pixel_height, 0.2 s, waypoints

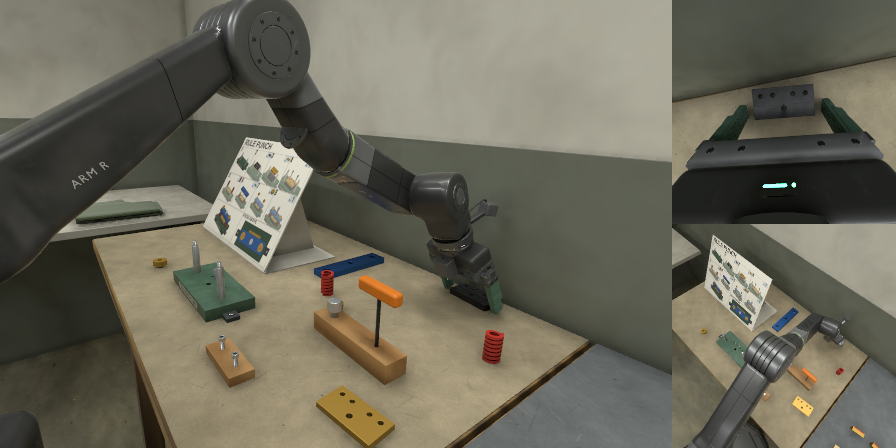R 265 325 673, 40 88 23, 50 0 -87, 106. Base. Camera 342, 1 28 96, 100 -2 0

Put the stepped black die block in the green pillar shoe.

R469292017500500500460 B500500500
